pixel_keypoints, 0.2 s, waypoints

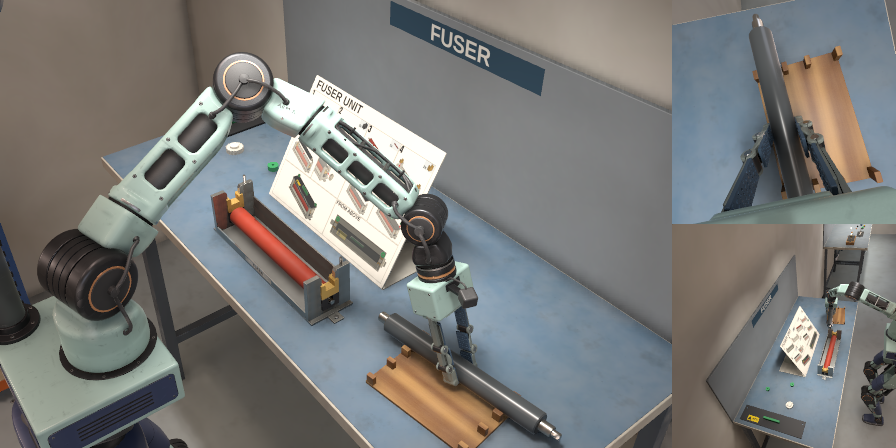R 212 243 1285, 25 89 37, -72 43 -54, 38. Base. Camera 1013, -2 -79 -61

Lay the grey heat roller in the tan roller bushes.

R607613495630690493612714496 B500500500
